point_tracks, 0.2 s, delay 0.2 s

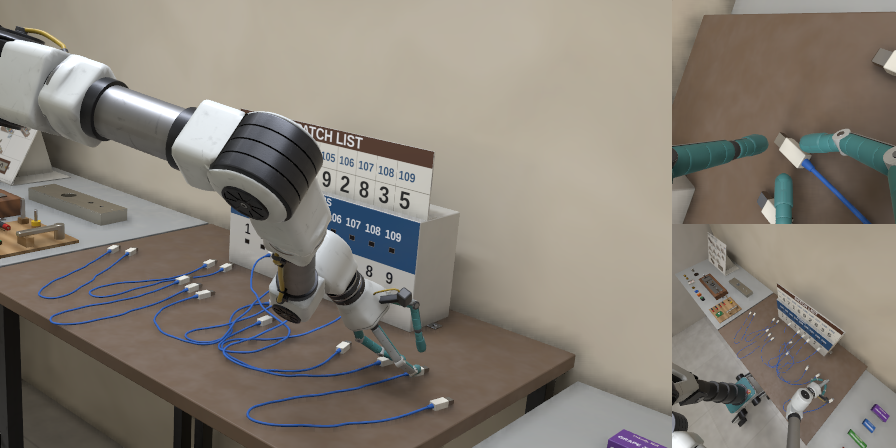R 128 225 1466, 53 60 60, -63 75 -21, 31, tips 0 -22 200, 19 11 199, -19 11 199. Base. Camera 646, 7 -96 -28
0: (375.5, 318.4, 1.394)
1: (420.1, 344.9, 1.472)
2: (401.8, 368.5, 1.461)
3: (0.000, -0.022, 0.200)
4: (0.019, 0.011, 0.199)
5: (-0.019, 0.011, 0.199)
base: (0.000, 0.000, 0.000)

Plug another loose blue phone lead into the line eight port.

0: (377.9, 323.5, 1.401)
1: (422.2, 349.7, 1.478)
2: (404.1, 373.1, 1.468)
4: (0.019, 0.011, 0.200)
